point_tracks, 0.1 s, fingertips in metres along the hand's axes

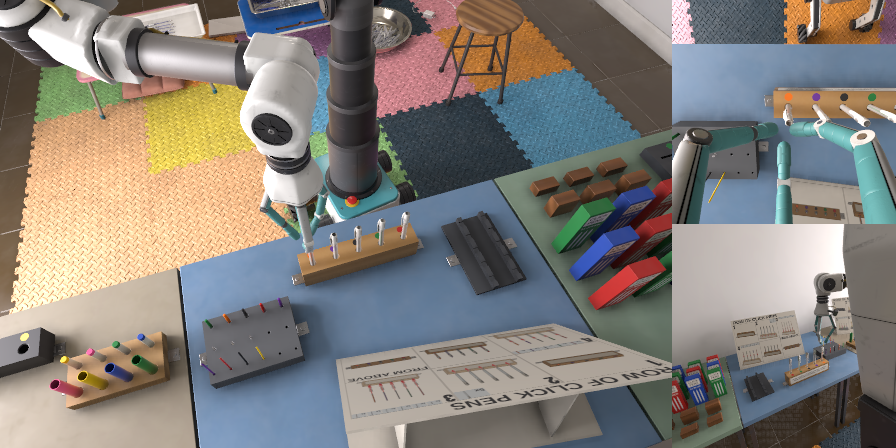R -56 21 732, 3 54 84, 97 17 -15, 15, tips 0 -14 200, 12 7 200, -12 7 200. Camera 1556, -4 -54 -84
0: (295.3, 194.5, 0.631)
1: (293.6, 233.6, 0.735)
2: (312.7, 237.0, 0.730)
3 thumb: (0.000, -0.014, 0.200)
4 index: (0.012, 0.007, 0.200)
5 middle: (-0.012, 0.007, 0.200)

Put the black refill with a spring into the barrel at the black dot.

0: (274.4, 217.8, 0.604)
1: (275.8, 254.9, 0.707)
2: (295.3, 258.7, 0.702)
